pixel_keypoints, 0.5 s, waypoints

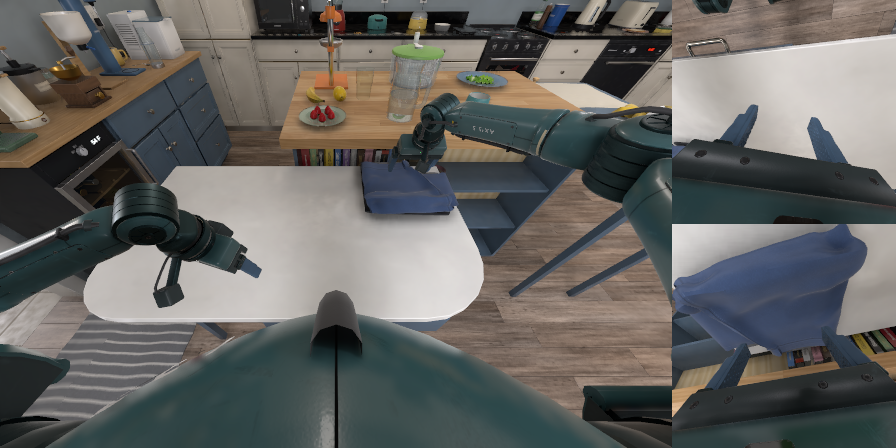R 219 -170 670, 0 30 95, -100 0 0, 100. L -199 87 458, 17 47 86, -94 -20 29, 70. Base. Head 0 49. Camera 1340, 0 -66 -75

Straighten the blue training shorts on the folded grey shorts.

R590371482595413483554413483 L362527500
